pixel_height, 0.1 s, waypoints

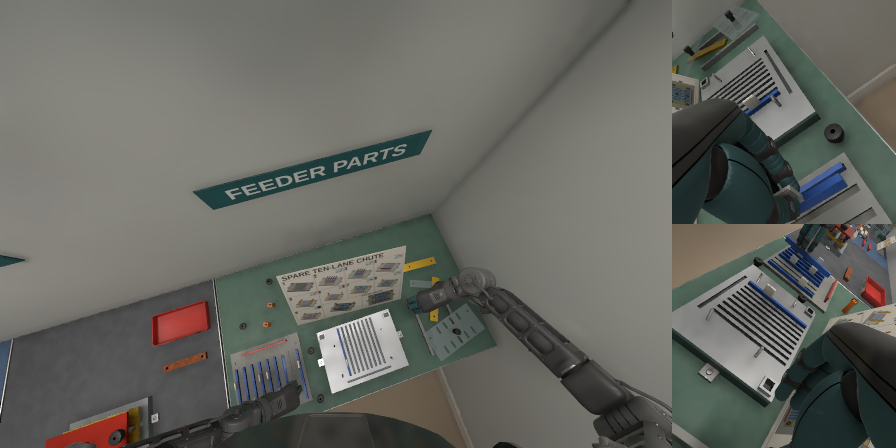R 296 851 35, 0 100 0, -93 0 -38, 42, tips 15 19 124, 21 75 125, 4 76 125, -12 76 122. L -150 892 -239, -9 100 -2, -95 -9 -30, 0, tips 15 -41 123, 21 -55 125, 4 -57 125, -13 -51 122. Base. Head 0 69. Camera 993, 0 93 36, 100 0 0

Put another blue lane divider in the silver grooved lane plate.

R421303143500501500500t501500499i500500499m500499499r500500500 L309384101499500501499t501489496i499510496m500504498r500500500 B500500500 E500499
